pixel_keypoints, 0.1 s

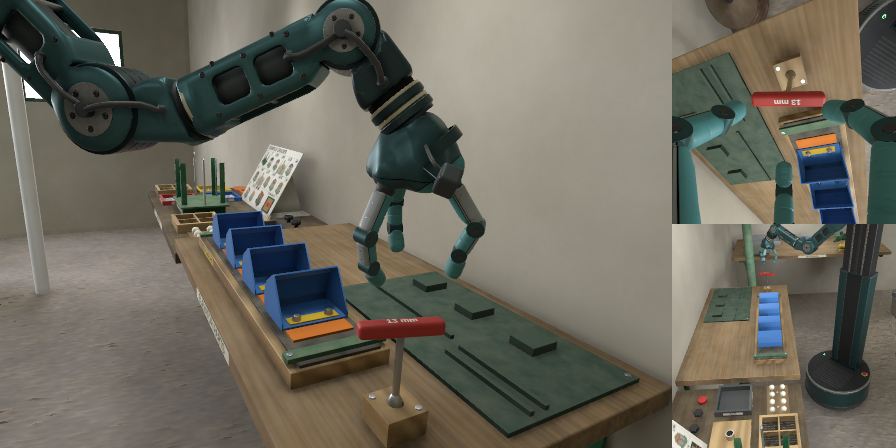R 83 40 486, 2 92 39, -93 -13 35, 80, tips 0 -48 152, 42 24 152, -41 24 153. Base. Camera 1242, 4 -97 -26

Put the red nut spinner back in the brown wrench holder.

done
